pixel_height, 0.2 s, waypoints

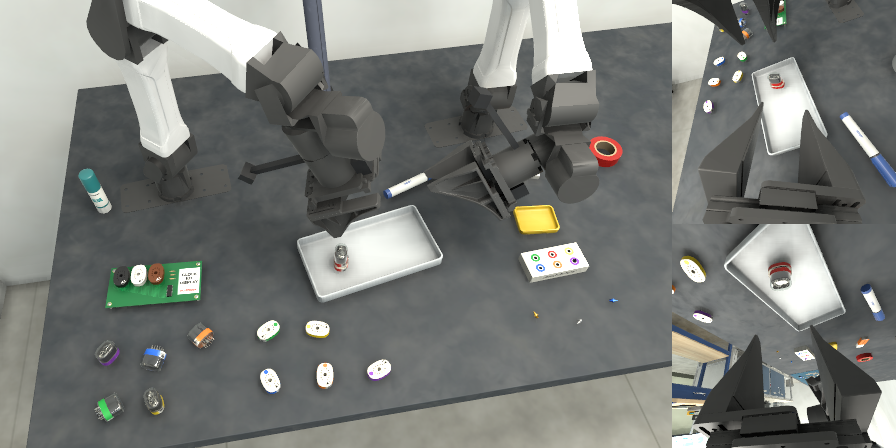R -4 681 502, 41 91 -4, 6 2 100, 56. L 145 667 563, -84 50 -19, 3 39 92, 44. Camera 820, -1 81 58, 100 1 0

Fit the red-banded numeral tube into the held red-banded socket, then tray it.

done
